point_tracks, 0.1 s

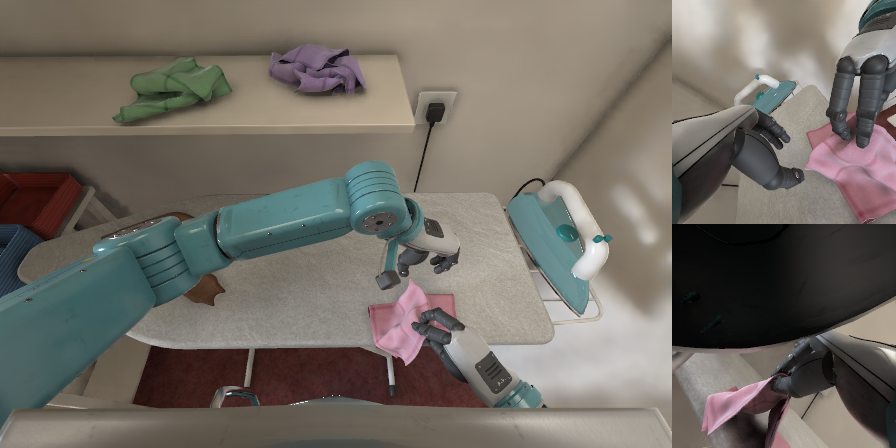R 139 166 483, -41 -13 90, -36 -89 -29, 0, tips 14 38 125, 22 49 125, 2 48 126. L 149 77 520, -1 58 82, -98 17 -12, 44, tips 15 -17 124, 21 -76 126, 4 -76 125. Base. Head 0 54. Camera 1463, 0 -58 -81
0: (485.7, 367.7, 0.375)
1: (422.9, 330.8, 0.486)
2: (419.5, 321.0, 0.480)
3: (0.014, 0.038, 0.125)
4: (0.022, 0.049, 0.125)
5: (0.002, 0.048, 0.126)
10: (441.0, 228.5, 0.423)
11: (403.3, 270.8, 0.516)
12: (437.9, 264.0, 0.524)
13: (0.015, -0.017, 0.124)
14: (0.021, -0.076, 0.126)
15: (0.004, -0.076, 0.125)
base: (0.000, 0.000, 0.000)
head: (-0.001, 0.950)

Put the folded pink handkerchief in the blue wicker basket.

0: (485.6, 367.8, 0.375)
1: (422.8, 330.9, 0.486)
2: (419.4, 321.1, 0.480)
3: (0.019, 0.073, 0.108)
4: (0.018, 0.027, 0.114)
5: (0.005, 0.036, 0.118)
10: (436.9, 233.8, 0.414)
11: (400.7, 277.8, 0.506)
12: (434.2, 267.0, 0.517)
13: (0.015, -0.018, 0.125)
14: (0.021, -0.077, 0.125)
